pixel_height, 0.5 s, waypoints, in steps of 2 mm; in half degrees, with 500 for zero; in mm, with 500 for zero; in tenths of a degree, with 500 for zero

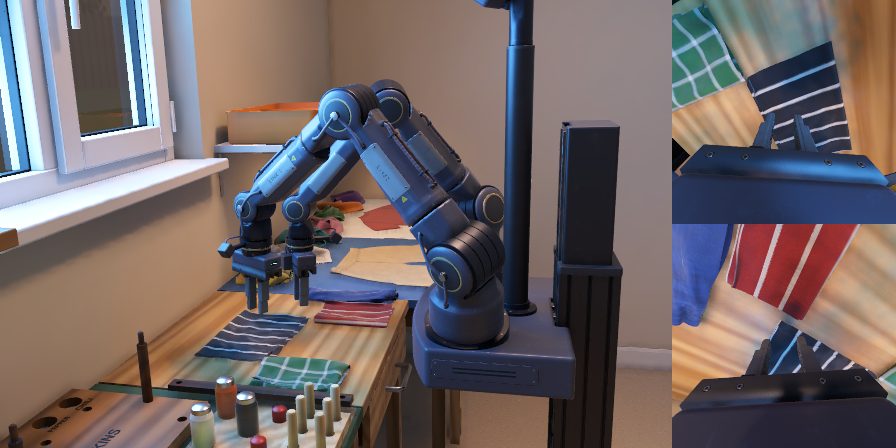R -104 532 1510, -3 100 0, 32 1 -95, 37. L -190 495 1364, -4 100 0, -73 -3 68, 27. Base. Camera 1353, -1 23 97, 100 4 0

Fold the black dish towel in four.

R296305399496569500503 L243295431498551503504 B500500500
